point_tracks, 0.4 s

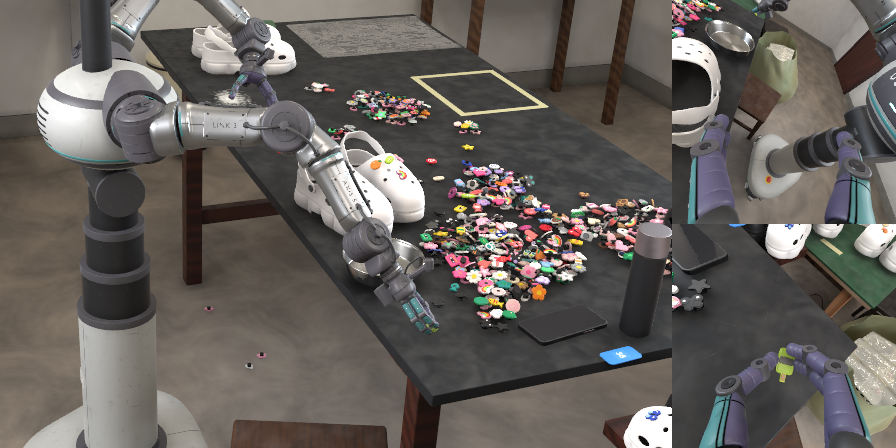R 154 163 1815, 61 79 4, -21 21 -95, 8, tips 0 -10 96, 8 7 96, -8 11 97. L -163 -241 2225, 7 85 -53, -83 -24 -50, 83, tips 0 50 96, 8 -49 97, -8 -49 97. Camera 1004, 6 -89 -45
0: (385.2, 264.8, 1.810)
1: (431.2, 320.8, 1.828)
2: (428.9, 325.9, 1.802)
3: (0.000, -0.010, 0.096)
4: (0.008, 0.007, 0.096)
5: (-0.008, 0.011, 0.097)
10: (251.2, 55.0, 2.288)
11: (230.3, 93.8, 2.199)
12: (275.5, 109.0, 2.250)
13: (0.000, 0.050, 0.096)
14: (0.008, -0.049, 0.097)
15: (-0.008, -0.049, 0.097)

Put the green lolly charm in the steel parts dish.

0: (377.0, 230.8, 1.848)
1: (422.9, 285.2, 1.866)
2: (421.8, 288.5, 1.846)
3: (0.000, -0.007, 0.095)
4: (0.008, 0.007, 0.095)
5: (-0.008, 0.007, 0.095)
10: (251.1, 55.0, 2.288)
11: (230.2, 93.7, 2.199)
12: (275.4, 108.9, 2.251)
